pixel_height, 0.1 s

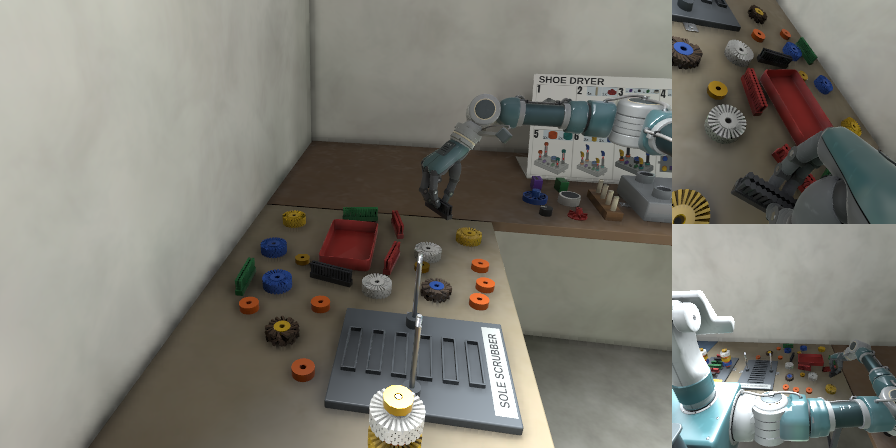R 249 451 1021, 2 100 1, -92 2 -39, 11, tips 15 33 124, 24 58 126, 6 59 125, -10 40 59, -21 40 53. Base. Camera 538, 0 45 89, 100 -1 0

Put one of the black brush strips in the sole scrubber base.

R442200106501507497489t502515496i499492498m500494497r500500499l500501499 B500500500
